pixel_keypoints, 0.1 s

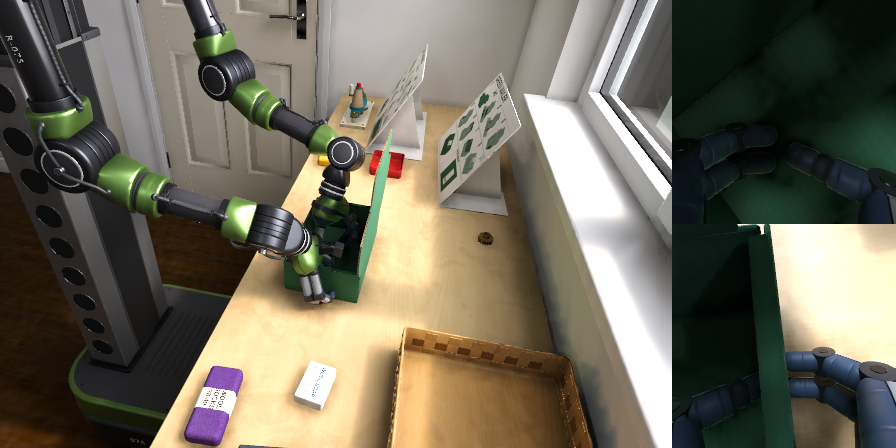R -13 153 953, 39 82 42, -27 54 -80, 4, tips 0 -13 123, 12 8 128, -12 9 127. L 9 61 1088, 19 83 53, -80 44 -41, 6, tips 0 9 125, 12 -14 130, -12 -13 128. Base. Camera 698, 5 -80 -60

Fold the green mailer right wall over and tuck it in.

R468544509496604502493612508t500502499i500496498m500497499 L493465493497532492508523495t500505504i500501500m500500502 B500500500
